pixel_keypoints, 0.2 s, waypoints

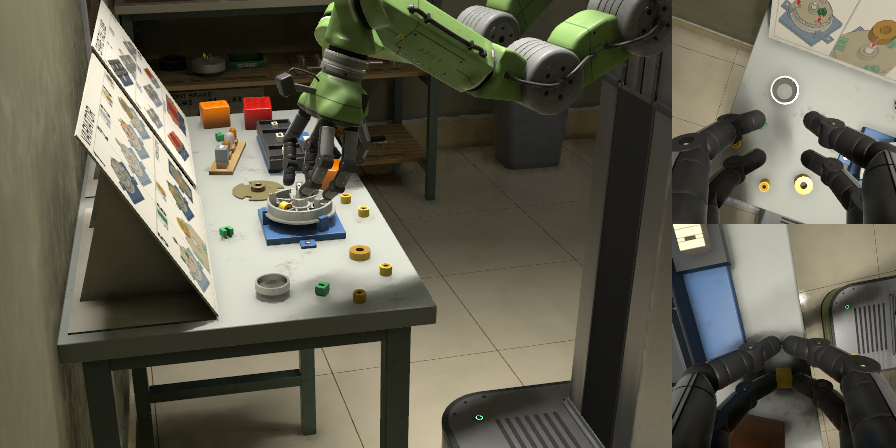R 12 -121 1715, 0 83 56, 100 -2 3, 0, tips 18 -9 145, 18 7 144, -18 13 146, -18 -14 146. L -36 -55 1250, -28 93 23, -49 -35 80, 30, tips 18 23 147, 18 -23 147, -18 -23 147, -18 23 147. Base. Camera 605, -1 -91 -40

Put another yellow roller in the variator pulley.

R505310500497399500513397500t500497501i500506503m500499500r500502500 L498310500463428501483448499t500500499i500500500m500500500r500500500 B500500500
